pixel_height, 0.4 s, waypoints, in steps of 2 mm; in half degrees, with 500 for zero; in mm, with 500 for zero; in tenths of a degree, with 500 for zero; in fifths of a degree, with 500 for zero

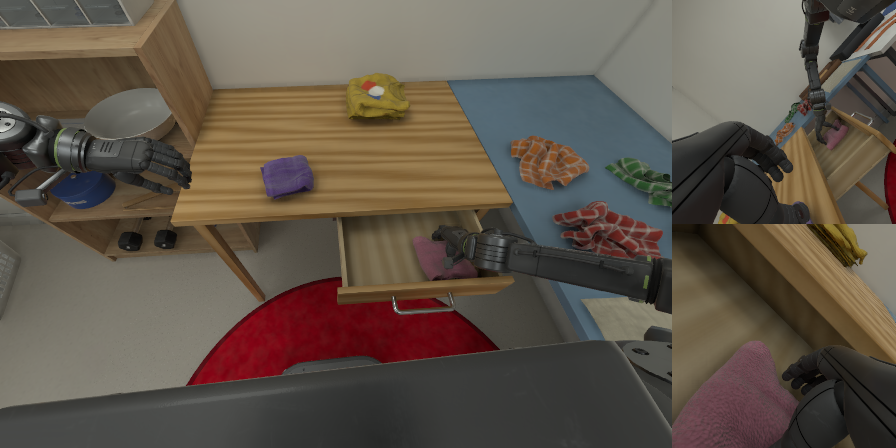R 287 634 322, 0 100 0, -12 0 99, 78, tips 13 -7 104, 18 84 105, 3 84 105, -10 84 102, -23 83 88. L -283 350 303, 42 90 13, -90 43 -4, 31, tips 13 -18 104, 18 -61 105, 3 -61 105, -11 -61 102, -23 -63 91. Base. Head -6 57. Camera 1332, 0 84 54, 100 0 0

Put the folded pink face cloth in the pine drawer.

R441248351500500500493t500506501i500500500m500500500r500500500l499499500 L174185491500500500501t500500500i500500500m500499500r500501500l500500500 B500500500 E500499
